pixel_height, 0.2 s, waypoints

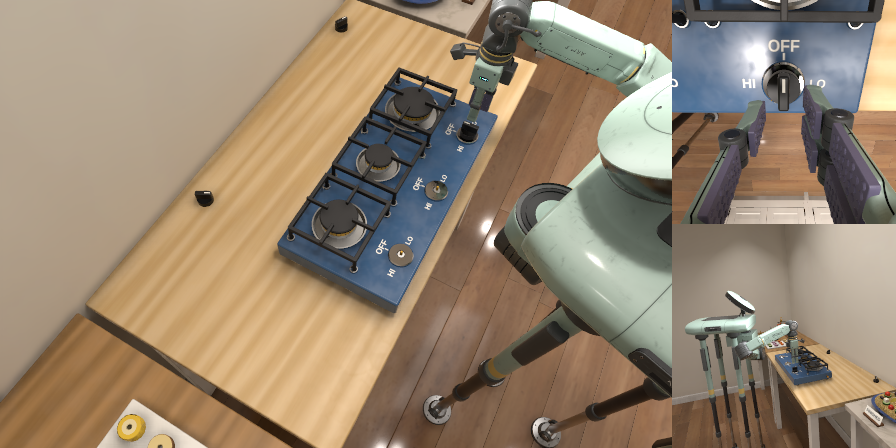R 304 825 768, 0 100 0, 49 0 87, 30. Base. Camera 983, 0 87 50, 100 0 0

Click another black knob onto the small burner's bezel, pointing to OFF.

R476107157 B503496500
